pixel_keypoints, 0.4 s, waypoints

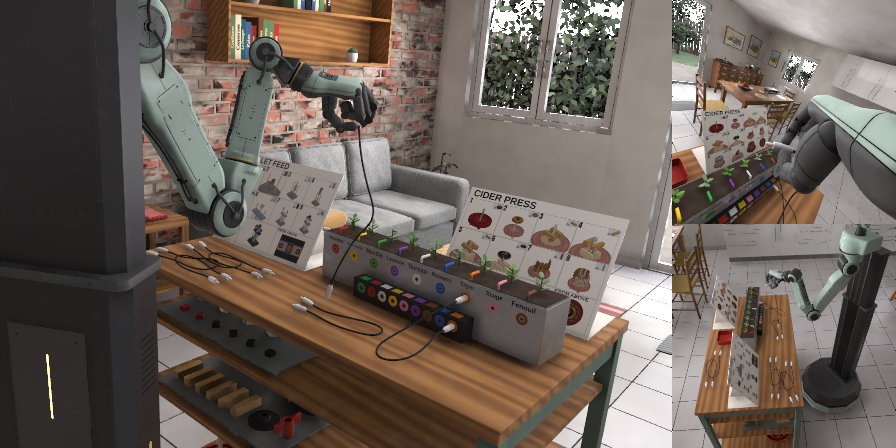R 55 -213 1381, 39 81 43, 91 -27 -32, 0, tips 20 41 129, 25 67 131, 8 55 75, -13 52 67. Base. Camera 1468, 5 -96 -28

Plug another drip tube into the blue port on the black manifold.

R517346501533420495538418496t504519491i503484490m500499499r500500500 B500500500
